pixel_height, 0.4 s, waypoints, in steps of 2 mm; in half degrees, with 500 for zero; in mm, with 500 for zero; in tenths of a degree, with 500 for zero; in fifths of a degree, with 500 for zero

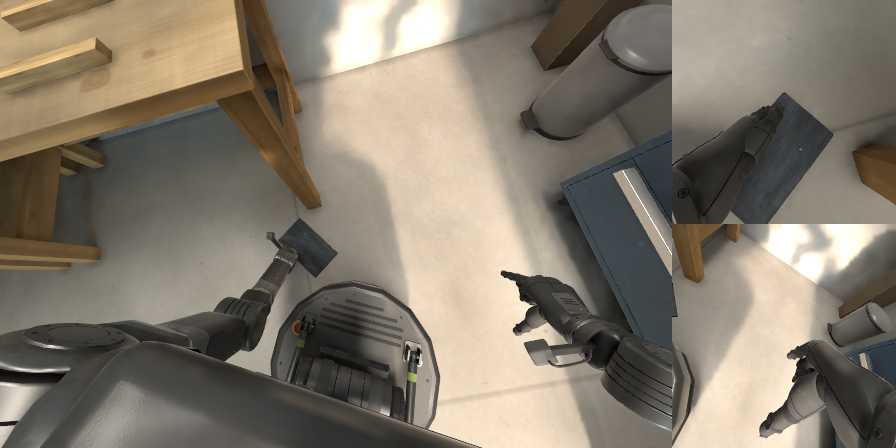R 313 548 -52, -5 98 -18, 5 19 98, 72, tips 15 -12 123, 15 106 124, 6 44 75, -10 40 66, -22 38 60. L -270 944 153, 42 68 59, 74 -64 21, 31, tips 56 -104 75, 27 -143 97, 4 -157 98, -18 -146 96, -39 -123 85. Base. Head 15 50. Camera 1011, -12 97 23, 99 12 0

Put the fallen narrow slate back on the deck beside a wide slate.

R511300231500500500499t500500500i500500500m500500499r500500500l500500500 L306235033501514498497t501500500i500500500m501507508r500502503l500500500 B500500500
